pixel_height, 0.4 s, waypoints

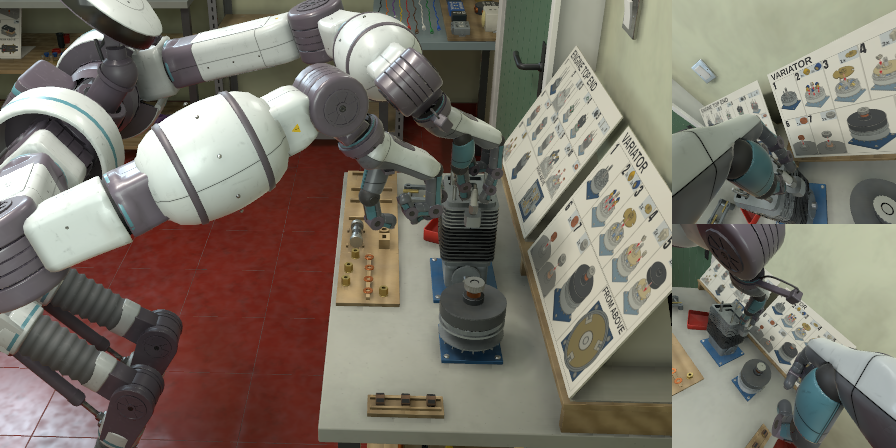R 91 610 1066, 0 100 0, 96 0 29, 8, tips 24 38 133, 26 79 135, 8 54 93. L 234 671 1291, 6 100 0, -89 5 -46, 0, tips 8 -47 153, 37 -67 155, 9 -56 87. Base. Camera 896, -1 49 87, 100 1 0

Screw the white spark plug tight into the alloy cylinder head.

R402226286500500500501t500500500i500500500m501500500 L474190226500500500506t514507500i487493500m500500500 B500500500
